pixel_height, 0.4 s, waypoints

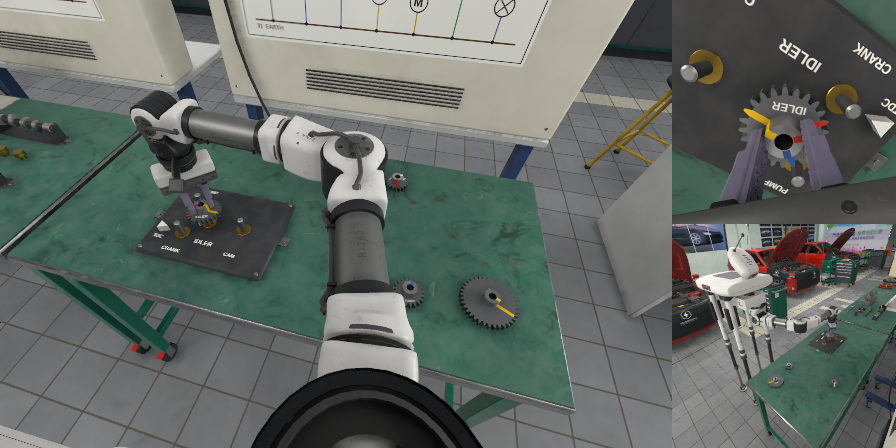R -306 524 498, 0 100 0, -87 0 -50, 29. Base. Head 13 50. Camera 600, 0 77 64, 100 0 0

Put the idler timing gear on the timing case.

R201207067500500500471 B500500500
